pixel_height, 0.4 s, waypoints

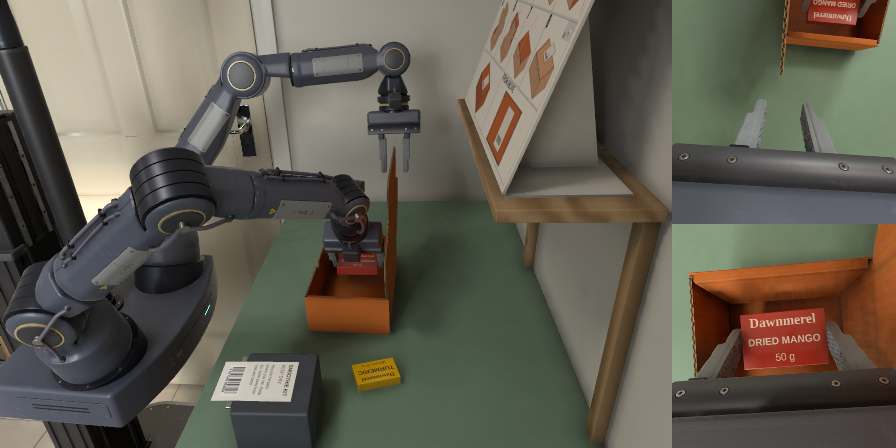R 7 553 889, 8 87 49, 99 0 -16, 84. L 101 402 1028, -2 98 -22, -99 1 15, 36. Base. Camera 603, -3 46 89, 100 7 0

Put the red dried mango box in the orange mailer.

R358271022501501500515 L394166200500500500500 B500500500
